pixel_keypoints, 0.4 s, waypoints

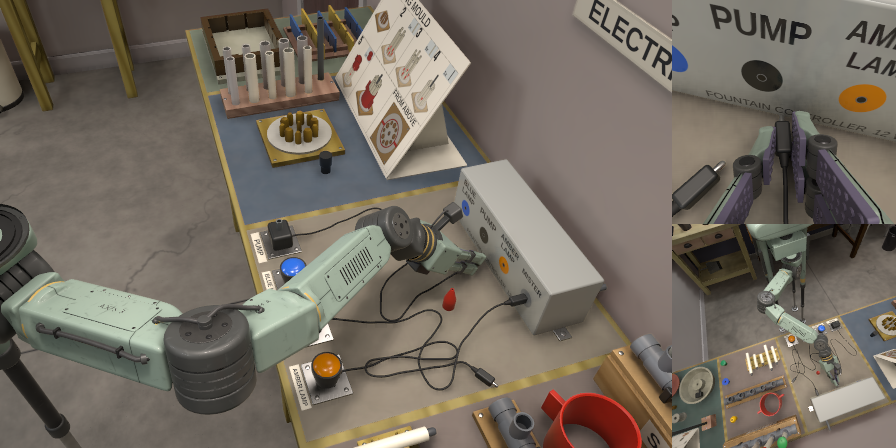R 246 65 1095, 69 22 69, 49 56 -67, 13. Base. Camera 849, 1 -70 -71

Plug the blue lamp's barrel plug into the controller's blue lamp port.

R563458462604482456610492463 B500500500
